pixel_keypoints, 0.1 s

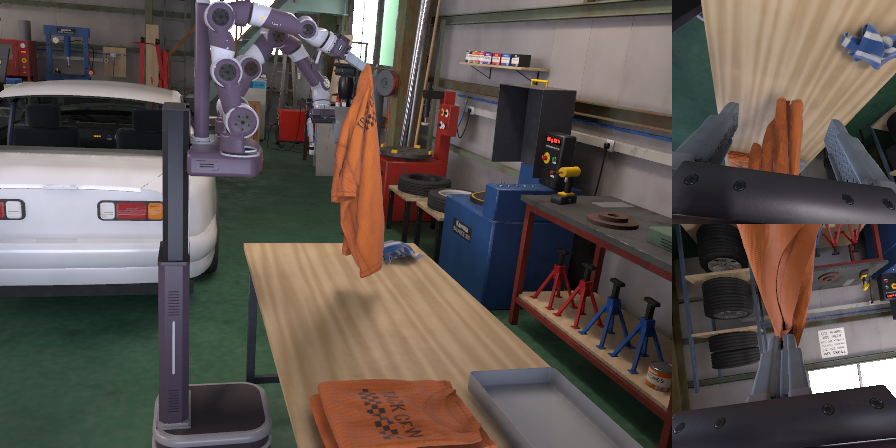R 83 -529 2082, 80 43 42, -34 -26 90, 3. L -49 -335 2487, 6 99 -10, 96 -3 29, 92. Base. Camera 1654, 7 -96 -27

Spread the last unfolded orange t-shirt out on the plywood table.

R496220496529245490526245494 L484323496500366495473366495 B500500500
